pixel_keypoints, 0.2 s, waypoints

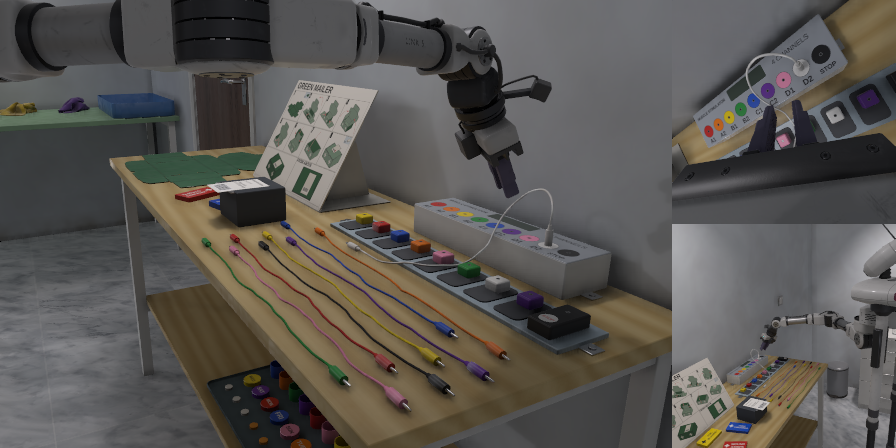R 262 -61 906, 41 75 52, 17 50 -85, 22. Base. Camera 368, 0 -96 -30

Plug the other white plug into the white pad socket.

R636335509647427509654445511 B500500500
